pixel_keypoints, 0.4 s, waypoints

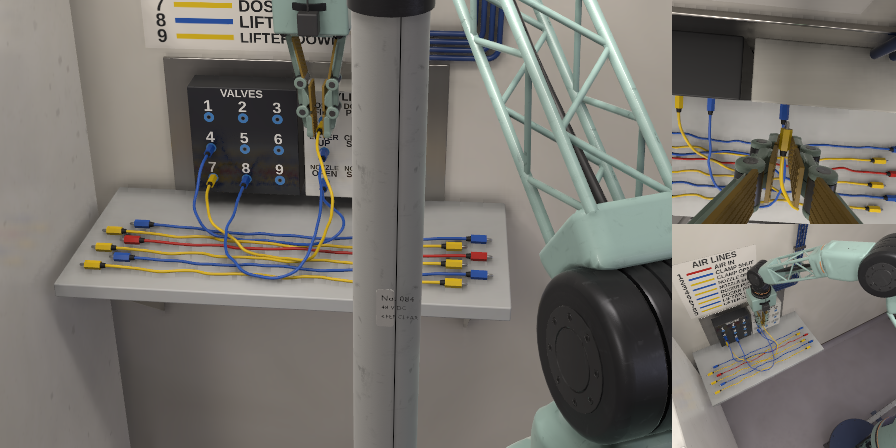R -27 -169 1700, 3 86 51, 98 6 -17, 13. Camera 856, -1 -88 -48

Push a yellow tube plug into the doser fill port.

R482247507477348506490348508
